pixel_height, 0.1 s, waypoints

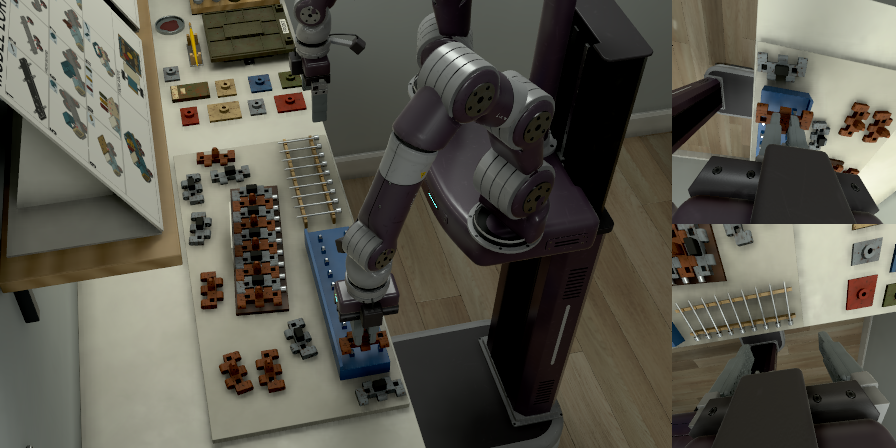R -48 1184 1485, 0 100 0, -22 0 98, 94. L 43 1230 929, -2 100 3, -98 -1 -21, 13. Base. Camera 1331, 0 72 69, 100 0 0

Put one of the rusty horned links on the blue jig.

R313099147500500499500 L363340081497500498487 B501500499
